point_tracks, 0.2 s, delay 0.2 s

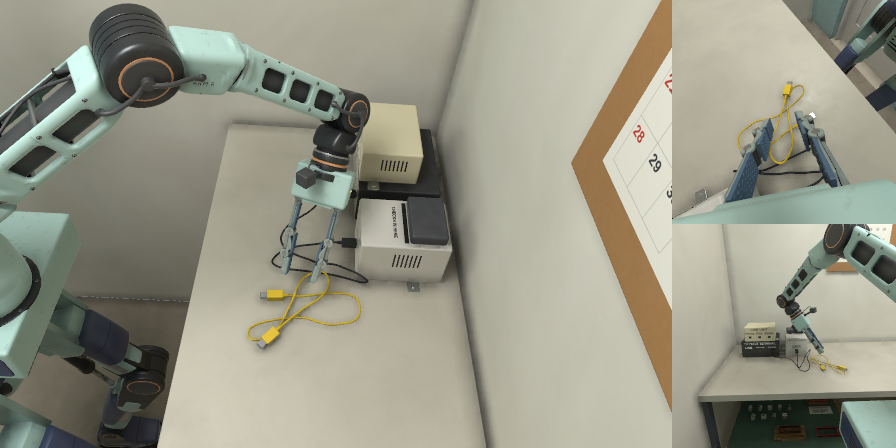R -60 74 941, -26 94 23, -96 -28 7, 41. Base. Camera 1720, 7 -65 -76
0: (318.2, 200.4, 0.913)
1: (317.4, 269.4, 0.939)
2: (284.7, 259.5, 0.943)
base: (0.000, 0.000, 0.000)

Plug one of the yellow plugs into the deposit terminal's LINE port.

0: (322.1, 225.3, 0.916)
1: (308.0, 294.7, 0.924)
2: (279.2, 278.2, 0.941)
